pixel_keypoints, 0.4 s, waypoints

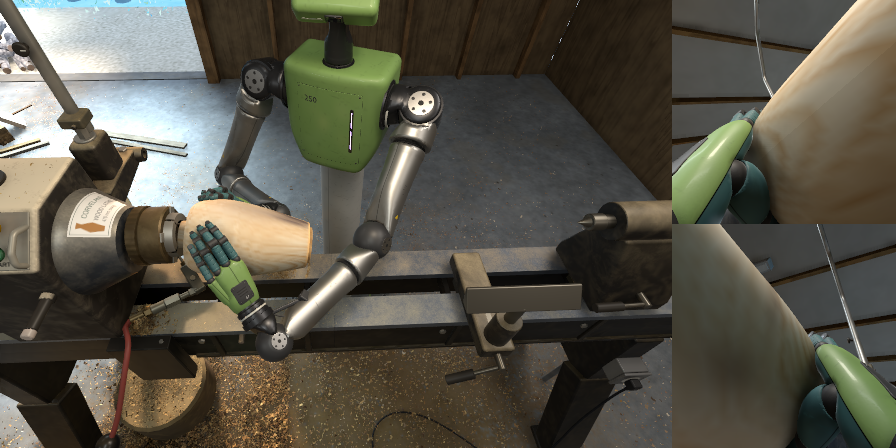R -264 19 781, -55 59 -60, -7 -74 -66, 96, tips 7 -35 106, 19 135 102, 4 132 107, -13 125 109, -30 121 89. L -249 59 738, -66 -47 58, 9 71 69, 96, tips 5 34 107, 20 -135 102, 4 -132 107, -13 -126 109, -30 -121 89. Camera 812, 1 -65 -76

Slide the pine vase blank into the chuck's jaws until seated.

R414472481384544489365489486t509503504i503492507m500497502r500500500l500501500 L403575511385558512364502516t511496504i501509507m500504502r500501500l500500500
